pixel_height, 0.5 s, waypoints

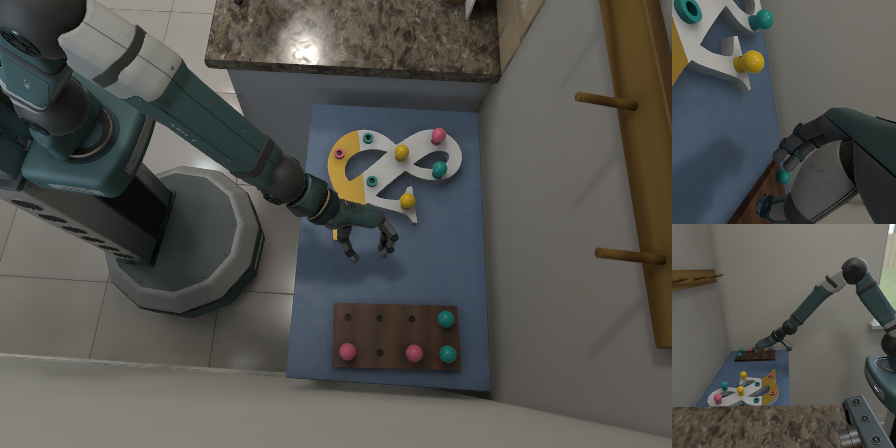R 61 797 210, 20 81 -55, 97 -7 24, 39, tips 15 20 124, 24 74 125, 6 74 125. Base. Camera 895, 0 95 32, 100 0 0

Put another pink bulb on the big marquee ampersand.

R344330067465504500501t500500500i500500501m500500500 B500500500
